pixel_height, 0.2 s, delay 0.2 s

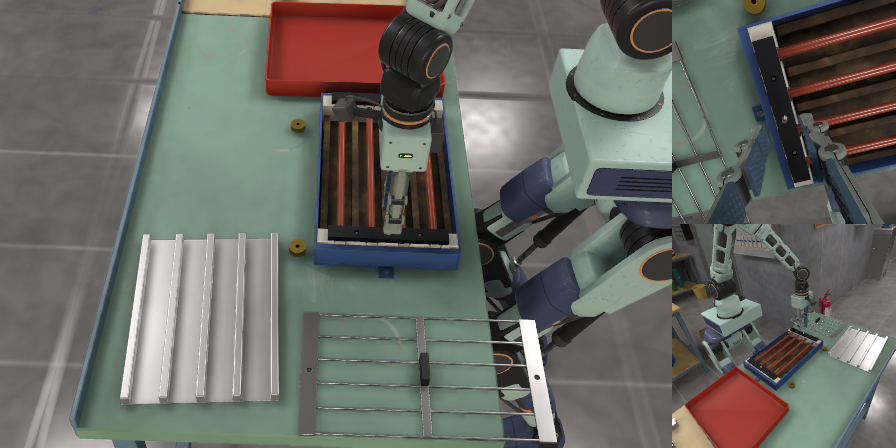R 117 842 771, 0 100 -1, 1 1 100, 35. Base. Camera 941, 3 75 66, 100 -4 0

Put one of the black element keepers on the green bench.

R389224063500501500500 B500500500
